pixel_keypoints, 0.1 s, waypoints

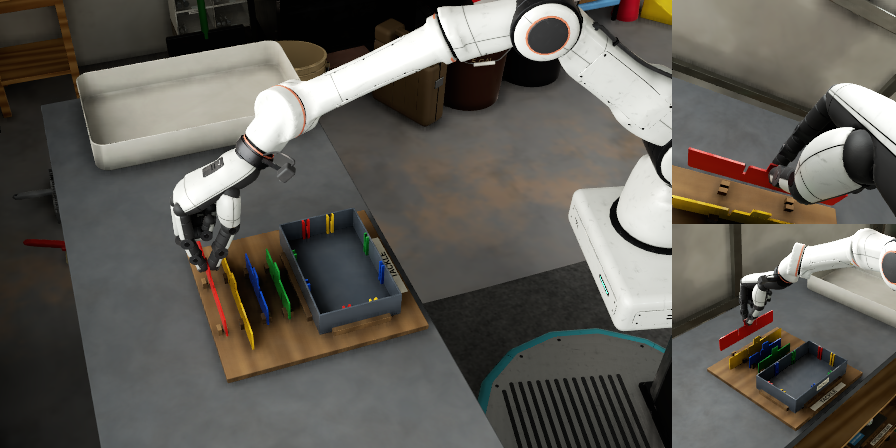R -215 61 1484, -4 87 49, -98 5 -17, 0, tips 21 59 176, 23 76 178, 9 62 99, -14 57 88, -30 57 79. Base. Camera 1175, 0 -74 -68

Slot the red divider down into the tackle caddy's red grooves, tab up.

R456402506461496507449497507t504532486i506470486m500500492r499502492l500502494 B500500500
